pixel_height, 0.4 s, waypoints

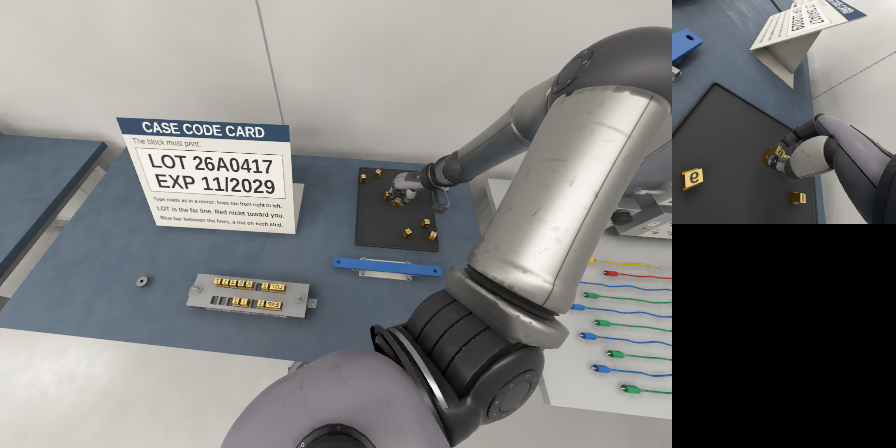R 175 560 405, 0 100 0, -87 -1 49, 2, tips 13 30 104, 13 51 105, 6 37 56, -8 34 50. Base. Head -25 59. Camera 640, 0 86 51, 100 0 0

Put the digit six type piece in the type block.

R368208091499530500498t501506498i501495499m500500499r499501499 B500500500
